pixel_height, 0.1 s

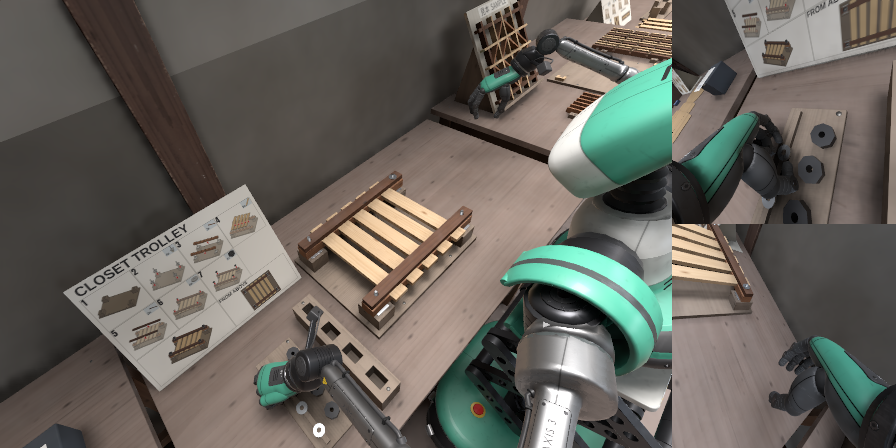R 411 542 918, 0 100 0, -98 0 19, 42, tips 15 18 124, 22 76 126, 4 75 125, -13 76 122, -28 78 110. L -188 748 215, 0 100 0, 100 0 -4, 19, tips 17 -24 106, 17 -71 108, 6 -43 74, -10 -40 66, -22 -39 60. Base. Camera 758, -7 73 68, 99 10 0

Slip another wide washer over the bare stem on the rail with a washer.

R486113216500500500501t500499500i500501500m500500500l500500500 L284386011500500500496t500496500i500504500m500500500r500500500l500500500 B500500500
